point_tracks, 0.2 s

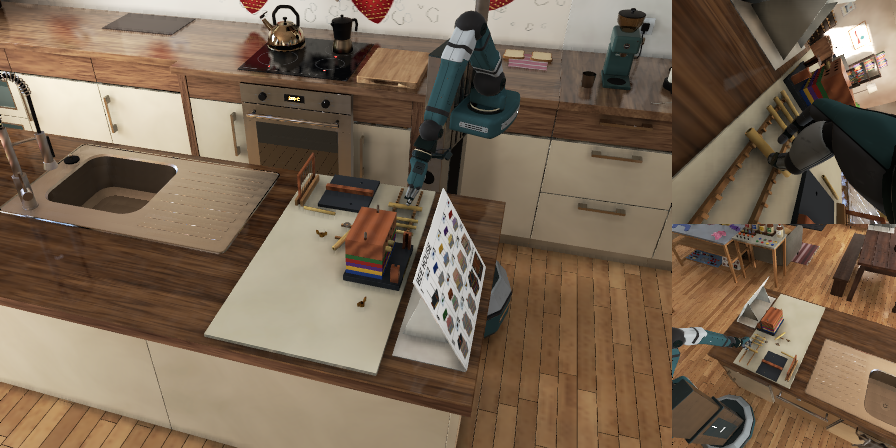R 249 -84 2070, -21 72 66, -30 59 -75, 9, tips 15 29 124, 15 64 126, 6 43 74. Base. Camera 1227, -2 -81 -59
0: (419.8, 170.3, 1.991)
1: (409.9, 195.6, 2.081)
2: (408.1, 200.6, 2.059)
3: (0.015, 0.029, 0.124)
4: (0.015, 0.064, 0.126)
5: (0.006, 0.043, 0.074)
base: (0.000, 0.000, 0.000)

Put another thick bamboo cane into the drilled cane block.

0: (419.7, 170.6, 1.992)
1: (409.9, 195.9, 2.082)
2: (408.1, 200.9, 2.060)
